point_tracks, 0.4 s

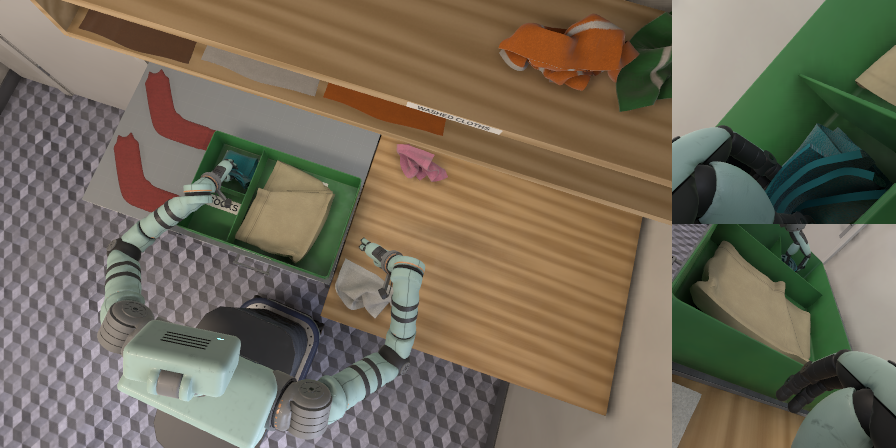R 106 96 1160, 0 20 98, -67 -73 15, 56, tips 12 4 104, 18 73 105, 3 74 105. L -347 -173 1313, 7 1 100, -33 94 2, 10, tips 13 -25 105, 18 -48 106, 4 -48 106. Base. Camera 2073, 0 -21 -98
0: (374.5, 249.6, 1.043)
1: (379.3, 264.8, 1.154)
2: (361.8, 245.7, 1.166)
3: (0.012, 0.004, 0.104)
4: (0.018, 0.073, 0.105)
5: (0.003, 0.074, 0.105)
10: (218.9, 166.2, 1.194)
11: (230.6, 175.9, 1.313)
12: (233.6, 167.3, 1.313)
13: (0.013, -0.025, 0.105)
14: (0.018, -0.048, 0.106)
15: (0.004, -0.048, 0.106)
base: (0.000, 0.000, 0.000)

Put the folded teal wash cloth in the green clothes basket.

0: (374.6, 249.6, 1.043)
1: (379.3, 264.7, 1.155)
2: (361.9, 245.7, 1.166)
3: (0.013, 0.004, 0.105)
10: (218.9, 166.2, 1.194)
11: (230.1, 177.3, 1.314)
12: (234.1, 165.9, 1.313)
13: (0.013, -0.023, 0.105)
14: (0.018, -0.056, 0.106)
15: (0.004, -0.056, 0.106)
